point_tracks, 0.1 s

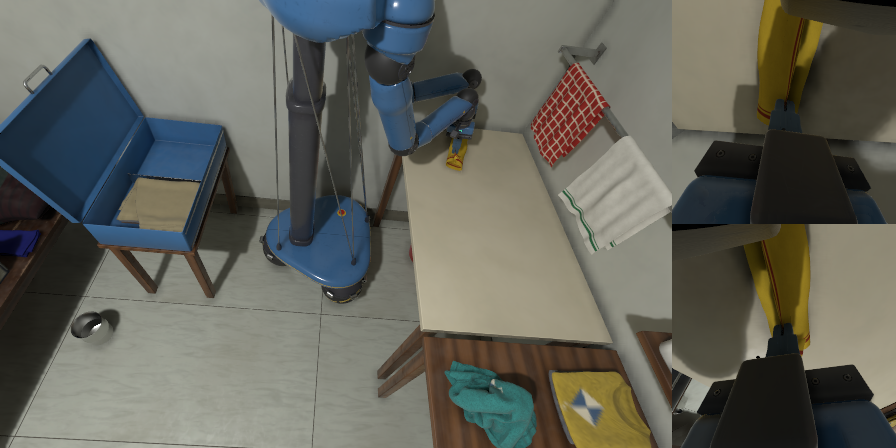R 489 -305 1363, 9 63 77, 94 21 -29, 2. L 535 -407 1439, 10 63 77, -93 -21 29, 2. Base. Camera 1215, 10 -58 -81
0: (460.4, 123.1, 1.271)
1: (451.9, 148.0, 1.366)
2: (457.5, 148.8, 1.360)
10: (464.6, 103.3, 1.347)
11: (456.4, 128.3, 1.442)
12: (461.7, 128.9, 1.436)
base: (0.000, 0.000, 0.000)

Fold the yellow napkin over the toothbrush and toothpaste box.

0: (461.6, 122.9, 1.268)
1: (447.1, 146.9, 1.370)
2: (462.8, 149.4, 1.353)
10: (465.6, 103.3, 1.345)
11: (451.8, 127.4, 1.447)
12: (466.7, 129.6, 1.430)
